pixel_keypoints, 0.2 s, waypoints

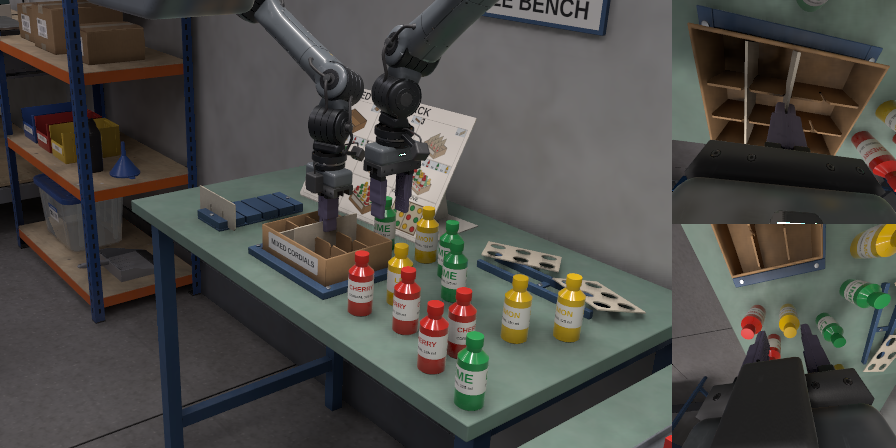R 98 -30 1496, -3 93 37, 79 -21 57, 47. L -16 0 1673, -2 93 37, 61 31 -73, 2. Base. Camera 704, 3 -93 -37

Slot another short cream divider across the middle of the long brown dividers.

L492428504493513505489509503 B500500500
